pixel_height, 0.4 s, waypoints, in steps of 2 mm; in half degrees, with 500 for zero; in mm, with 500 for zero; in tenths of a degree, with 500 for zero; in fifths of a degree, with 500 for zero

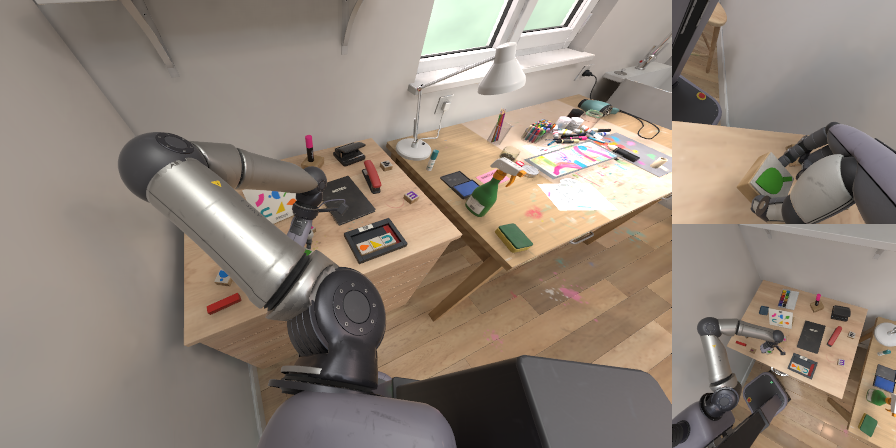R -87 530 315, 0 100 0, -44 0 -90, 22, tips 13 15 104, 12 62 105, 6 37 55, -8 34 50. Base. Head -83 52. Camera 1408, 0 79 62, 100 0 0

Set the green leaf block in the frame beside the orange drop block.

R321240448500419499485t501518496i502483496m500501498r500501498 B500500500
